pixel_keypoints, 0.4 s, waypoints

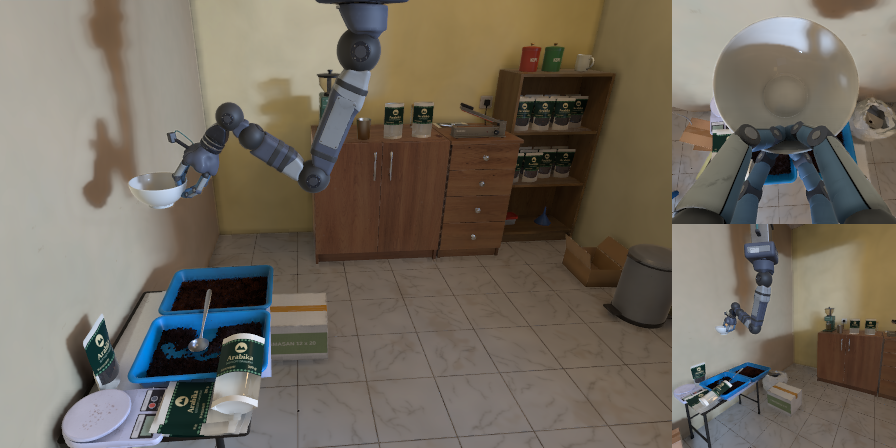R -425 -93 1155, -60 73 32, 54 8 84, 2, tips 0 -6 145, 7 1 145, -1 13 144, -13 1 144. Base. Camera 912, 0 -91 -42

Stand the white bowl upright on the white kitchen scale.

R370419515347468518351468511t499523484i464498467m516482488r524485483 B500500500
